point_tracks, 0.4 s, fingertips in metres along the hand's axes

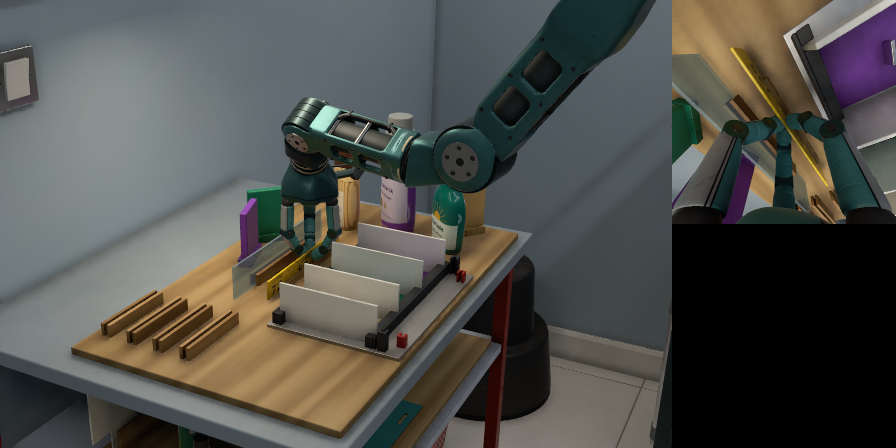R -42 43 1514, -1 92 38, 4 38 -92, 0, tips 0 -7 150, 10 5 152, -6 3 151. Base. Camera 1519, 0 -92 -38
0: (308.6, 179.7, 1.468)
1: (308.9, 246.8, 1.523)
2: (309.0, 251.8, 1.505)
3 thumb: (0.000, -0.007, 0.150)
4 index: (0.010, 0.005, 0.152)
5 middle: (-0.006, 0.003, 0.151)
base: (0.000, 0.000, 0.000)

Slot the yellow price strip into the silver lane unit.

0: (310.0, 163.7, 1.455)
1: (310.1, 231.7, 1.511)
2: (310.2, 236.8, 1.492)
3 thumb: (0.000, 0.003, 0.145)
4 index: (-0.009, -0.005, 0.140)
5 middle: (0.011, -0.006, 0.139)
